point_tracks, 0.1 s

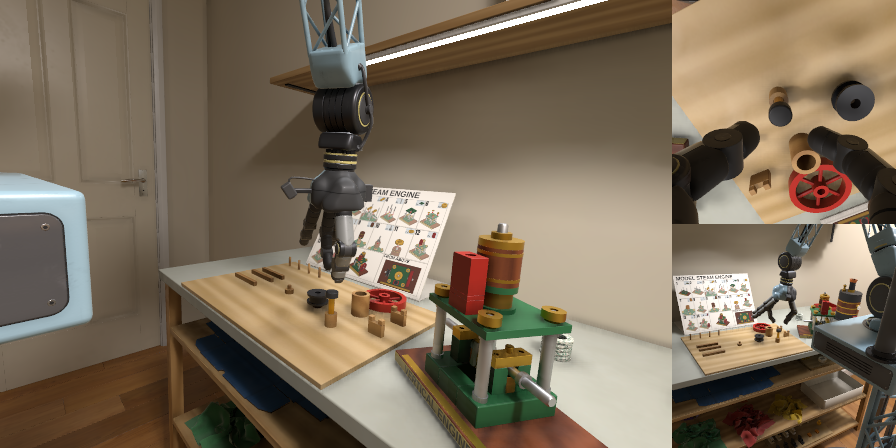R -5 75 616, -7 98 21, -30 -22 93, 38, tips 0 -32 176, 30 125 157, 0 30 178, -30 123 159. Camera 1096, 5 -99 -15
0: (336.4, 199.7, 0.591)
1: (336.8, 268.1, 0.589)
2: (328.0, 257.9, 0.643)
3: (0.000, -0.032, 0.176)
4: (0.030, 0.125, 0.157)
5: (0.000, 0.030, 0.178)
6: (-0.030, 0.123, 0.159)

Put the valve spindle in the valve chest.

0: (336.1, 206.2, 0.593)
1: (336.6, 274.4, 0.591)
2: (327.7, 263.5, 0.646)
6: (-0.030, 0.125, 0.157)
